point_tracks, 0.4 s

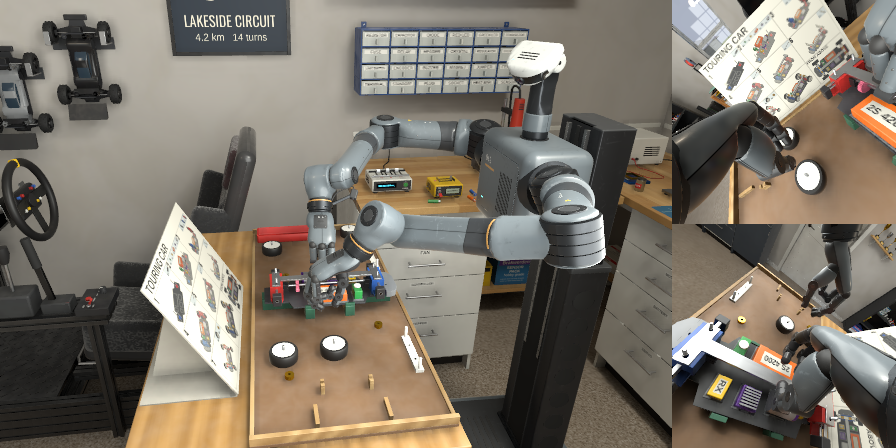R -23 105 1271, 0 88 47, 1 47 -88, 13, tips 17 25 108, 26 67 109, 6 44 74, -13 41 66. L -18 168 1087, -1 91 41, 100 -4 9, 16, tips 17 -31 124, 25 -63 125, 6 -63 124, -13 -40 67. Base. Camera 737, 1 -91 -41
0: (325.4, 222.7, 1.215)
1: (326.0, 260.8, 1.286)
2: (325.9, 267.9, 1.256)
3: (0.017, 0.025, 0.108)
4: (0.026, 0.067, 0.109)
5: (0.006, 0.044, 0.074)
6: (-0.013, 0.041, 0.066)
10: (326.5, 251.2, 1.037)
11: (334.7, 299.7, 1.088)
12: (318.5, 300.5, 1.085)
13: (0.017, -0.031, 0.124)
14: (0.025, -0.063, 0.125)
15: (0.006, -0.063, 0.124)
16: (-0.013, -0.040, 0.067)
base: (0.000, 0.000, 0.000)

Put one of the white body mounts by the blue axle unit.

0: (342.4, 214.0, 1.258)
1: (338.7, 252.1, 1.325)
2: (344.0, 258.1, 1.299)
4: (0.025, 0.067, 0.109)
5: (0.006, 0.043, 0.075)
10: (326.4, 251.1, 1.038)
11: (334.7, 299.6, 1.089)
12: (318.3, 300.5, 1.085)
